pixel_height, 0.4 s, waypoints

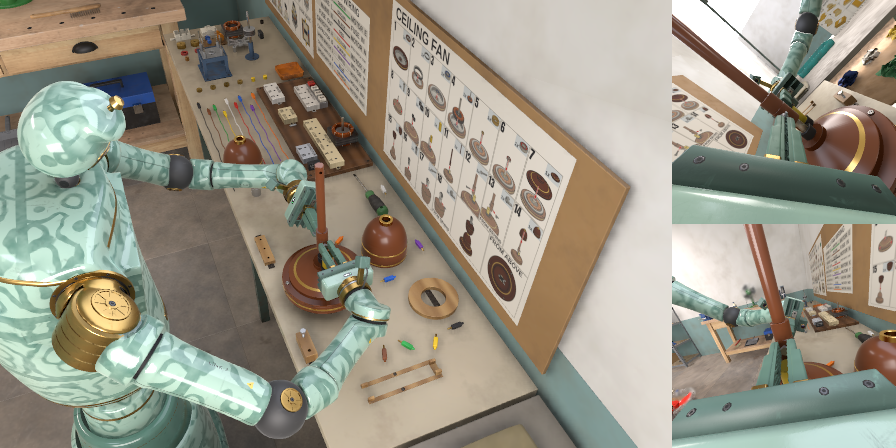R -25 938 891, -42 -2 91, 91 1 42, 10. L -50 944 954, 36 0 -93, -43 89 -17, 2. Base. Camera 1103, 0 70 72, 100 1 0

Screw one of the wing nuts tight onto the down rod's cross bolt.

R326247165500499500490 L316229161500500500536 B500500500
